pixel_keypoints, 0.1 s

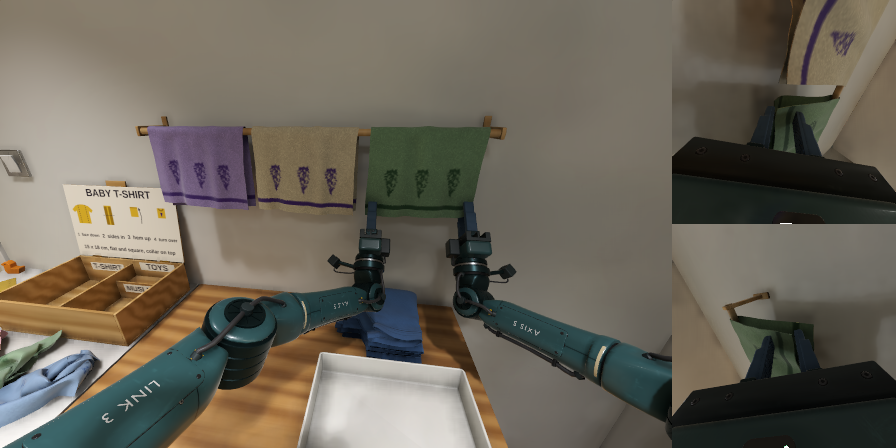R 302 -30 602, 11 -92 38, 10 39 91, 30. L 89 -34 636, 11 -92 38, -11 -40 -91, 27. Base. Head 8 22. Camera 1327, 0 -93 -38

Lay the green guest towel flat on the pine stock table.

R632554500630473506624485495 L532549497 B500500500
